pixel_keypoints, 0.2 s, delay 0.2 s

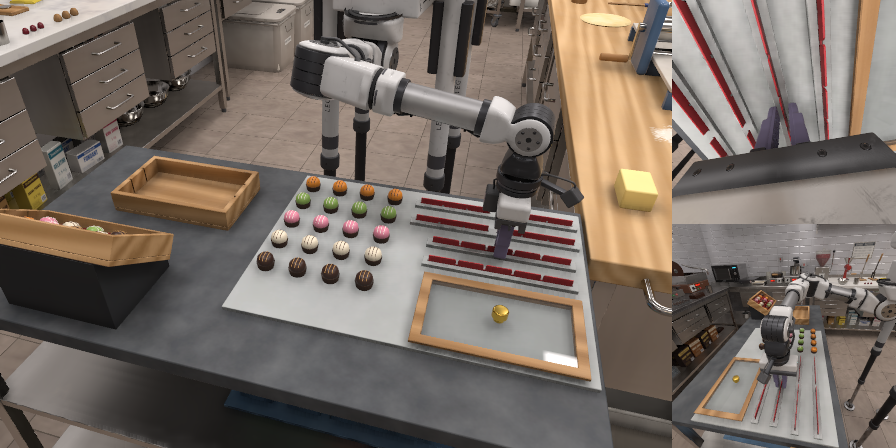R 288 40 919, -2 81 59, -28 56 -78, 15. Base. Camera 603, 0 -81 -59

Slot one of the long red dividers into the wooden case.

R678446500663527494662538506 B500500500
